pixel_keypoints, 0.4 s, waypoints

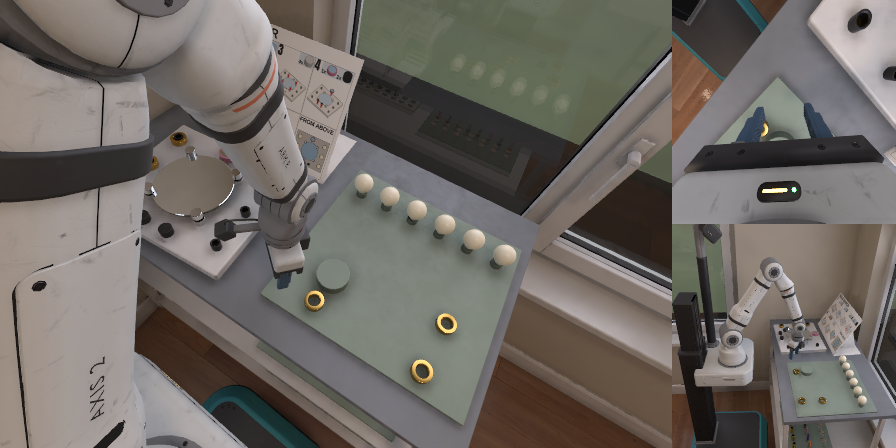R -108 83 646, -18 57 80, -32 -81 50, 56. Base. Camera 671, 8 -56 -82

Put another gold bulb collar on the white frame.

R487555518482629514470575514 B500500500
